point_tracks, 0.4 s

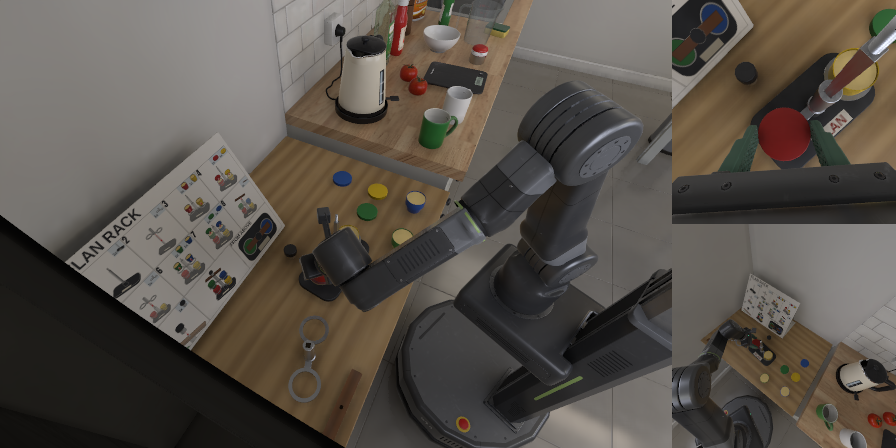R -31 93 788, -18 19 97, 94 -26 22, 59. Camera 757, 2 -62 -78
0: (329.8, 259.0, 0.672)
1: (304.8, 268.7, 0.779)
2: (337.5, 258.9, 0.797)

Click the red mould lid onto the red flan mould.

0: (330.1, 261.7, 0.679)
1: (307.3, 270.2, 0.787)
2: (335.5, 261.7, 0.803)
